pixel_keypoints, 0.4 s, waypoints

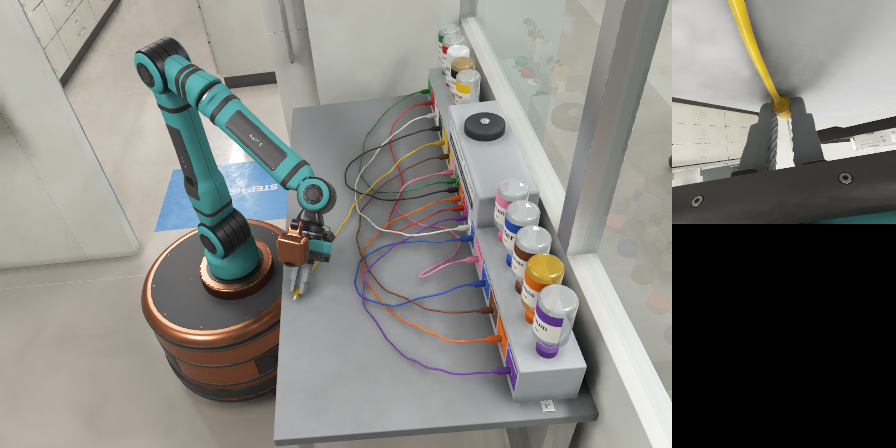R -90 152 1350, -20 98 -1, 92 18 -35, 13. Camera 1031, -11 -73 -68

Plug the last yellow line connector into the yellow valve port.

R481480479475556472483557478
